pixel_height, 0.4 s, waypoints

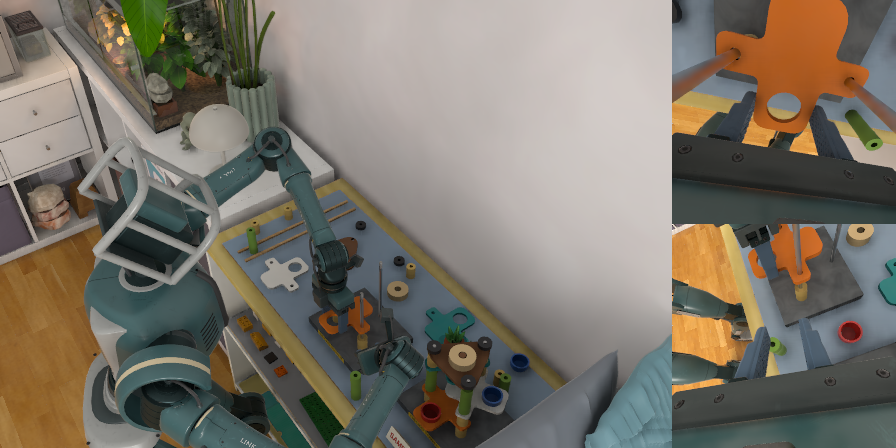R 32 1304 998, -29 70 65, 91 0 40, 34. L -49 1362 1142, 0 100 -1, 56 0 -83, 62. Base. Camera 1480, -2 68 73, 100 3 0

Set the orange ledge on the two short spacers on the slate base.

R369350175 L334327081501500500515 B500500500
